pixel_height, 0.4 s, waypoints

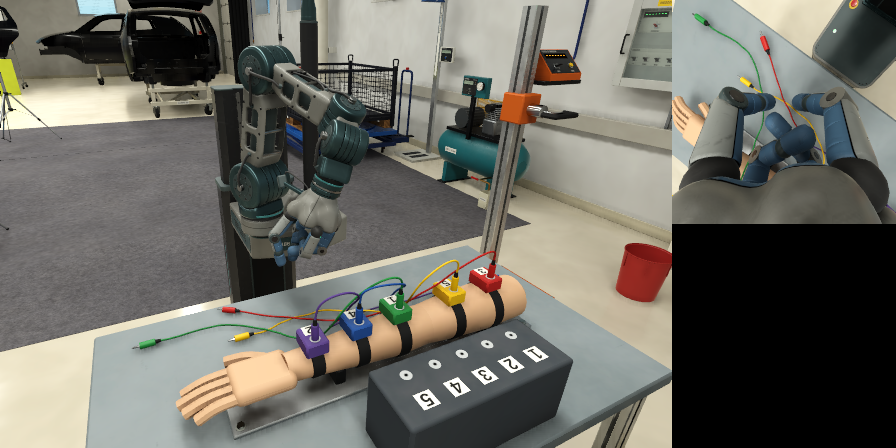R -78 422 732, -37 93 -4, 90 37 23, 0, tips 0 -29 158, 28 0 158, 0 -16 129, 24 0 98. Base. Camera 552, 0 42 91, 100 -1 0

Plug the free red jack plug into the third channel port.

R246286069533473535500i501500501m500498498r500500501
